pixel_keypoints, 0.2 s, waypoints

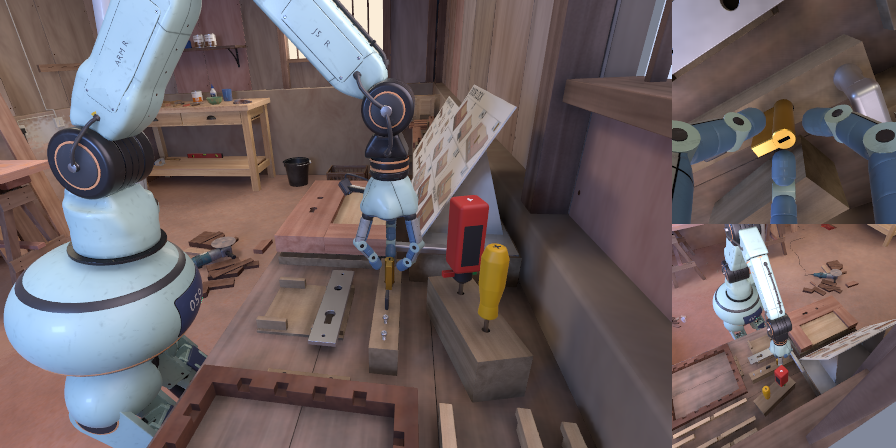R 92 59 628, 6 90 42, 94 -20 28, 30, tips 0 -23 146, 20 12 146, -20 11 147. Base. Camera 417, -6 -91 -42

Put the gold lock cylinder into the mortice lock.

R552452500541554502563546498t500504500i496497500m505497500
